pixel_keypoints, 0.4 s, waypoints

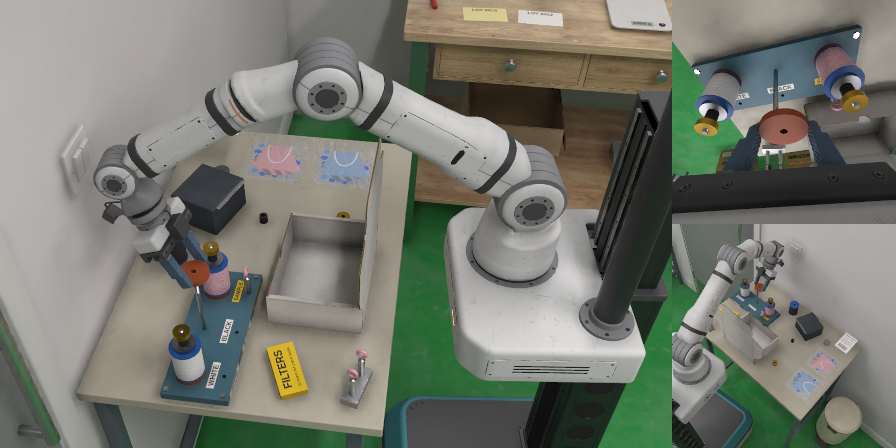R -254 79 1372, 42 72 55, 26 -67 69, 54. Base. Camera 1182, 0 -72 -70

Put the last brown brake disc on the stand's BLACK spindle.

R321504500351598502365558497 B500500500
